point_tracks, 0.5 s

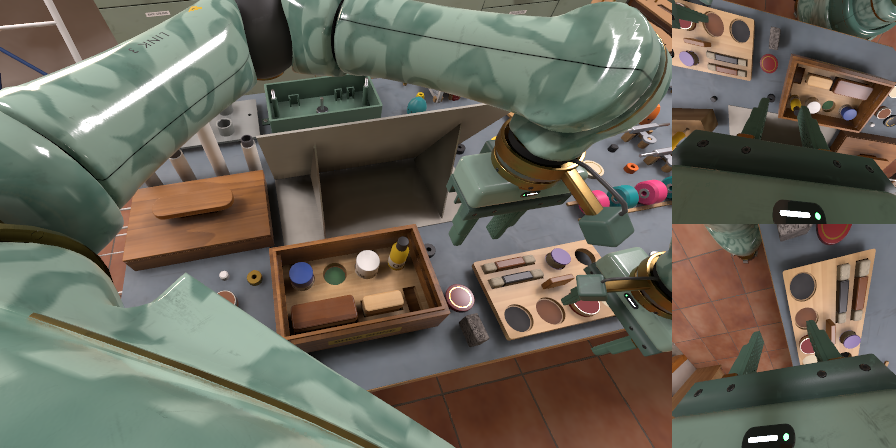R 358 140 457, 0 54 84, -23 -82 53, 61. L 177 9 404, -1 54 84, -98 16 -11, 41. Base. Head 32 57. Camera 573, 0 -54 -84
0: (658.4, 291.0, 0.356)
1: (606.0, 350.9, 0.436)
2: (569.6, 294.8, 0.479)
10: (523.7, 163.9, 0.303)
11: (452.9, 234.0, 0.401)
12: (498.6, 226.3, 0.408)
base: (0.000, 0.000, 0.000)
head: (0.550, 1.000)

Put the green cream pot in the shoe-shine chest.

0: (546.4, 289.1, 0.381)
1: (516.5, 346.1, 0.461)
2: (489.0, 293.3, 0.503)
10: (443.7, 60.7, 0.303)
11: (389.6, 154.7, 0.402)
12: (440.6, 150.5, 0.407)
